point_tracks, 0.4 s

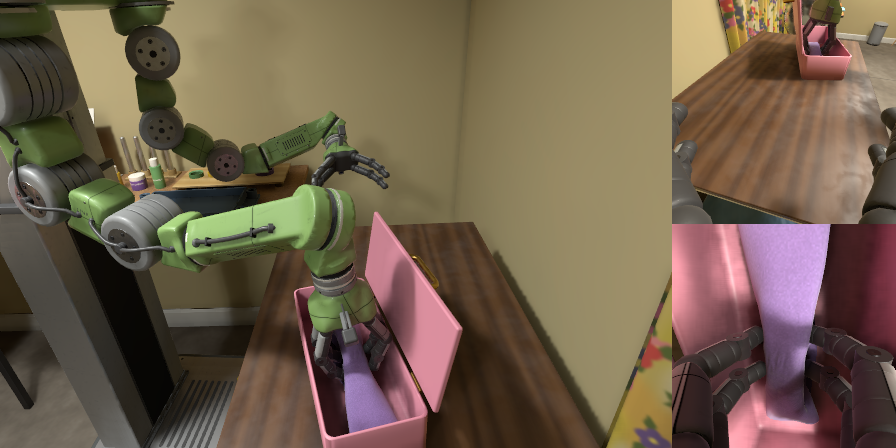R 29 209 625, 20 86 48, -96 26 -7, 32, tips 18 -24 146, 18 24 147, -18 23 147, -18 -24 146. L 37 -92 984, 21 72 -66, -98 15 -15, 126, tips 18 88 137, 18 -88 138, -18 -88 138, -18 88 138. Base. Camera 512, -7 -88 -47
0: (339.1, 298.5, 0.568)
1: (370.0, 353.1, 0.627)
2: (337.9, 362.5, 0.624)
3: (0.018, -0.024, 0.146)
4: (0.018, 0.024, 0.147)
5: (-0.018, 0.023, 0.147)
6: (-0.018, -0.024, 0.146)
10: (339.3, 155.2, 1.063)
11: (320.7, 189.5, 0.973)
12: (379.0, 181.4, 0.995)
13: (0.018, 0.088, 0.137)
14: (0.018, -0.088, 0.138)
15: (-0.018, -0.088, 0.138)
16: (-0.018, 0.088, 0.138)
base: (0.000, 0.000, 0.000)

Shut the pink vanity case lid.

0: (340.4, 290.3, 0.561)
1: (367.4, 347.6, 0.622)
2: (334.5, 356.6, 0.615)
3: (0.018, -0.023, 0.147)
6: (-0.018, -0.024, 0.147)
10: (339.2, 155.2, 1.063)
11: (320.6, 189.5, 0.973)
12: (378.9, 181.4, 0.995)
13: (0.018, 0.089, 0.137)
14: (0.018, -0.088, 0.137)
15: (-0.018, -0.088, 0.137)
16: (-0.018, 0.088, 0.137)
